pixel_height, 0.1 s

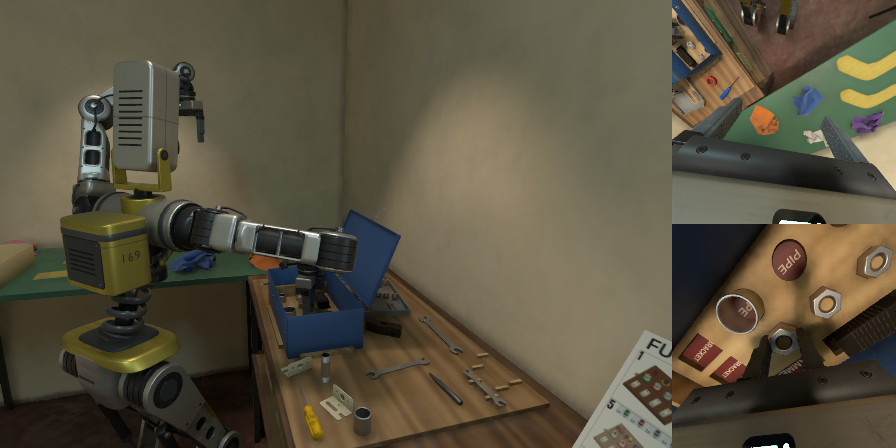R -71 507 1068, 0 100 0, 22 0 98, 35. L -501 13 1335, 0 100 0, -89 0 45, 110. Base. Camera 549, 0 22 98, 100 -2 0

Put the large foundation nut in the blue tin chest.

R308310043500500500540 B500500500
